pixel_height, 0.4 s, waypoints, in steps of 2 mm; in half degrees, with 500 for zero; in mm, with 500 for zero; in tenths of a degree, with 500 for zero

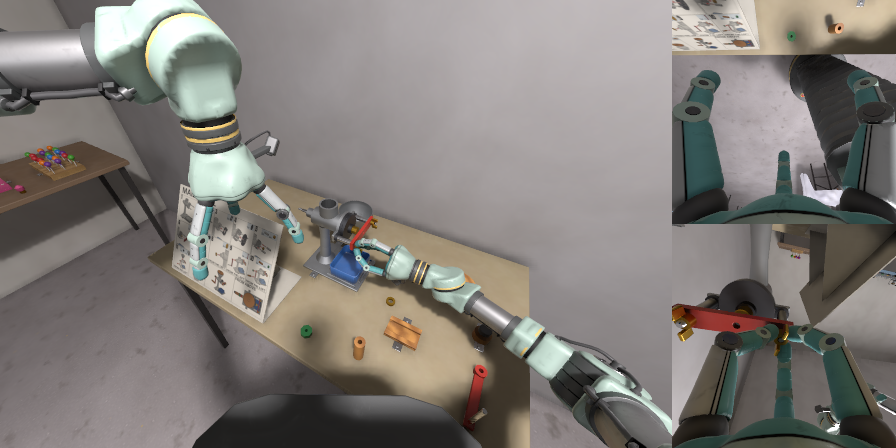R 67 501 487, -86 0 51, -48 -34 -81, 12, tips 0 -16 147, 10 5 146, -13 8 146. L -143 269 289, 0 100 0, 100 0 -1, 142, tips 0 82 147, 71 -41 147, -71 -41 147. Base. Camera 1469, 0 65 76, 100 0 0

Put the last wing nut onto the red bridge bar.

R358248484499500499516t500491500i511506500m491504500 L244235600500500500500 B500500500
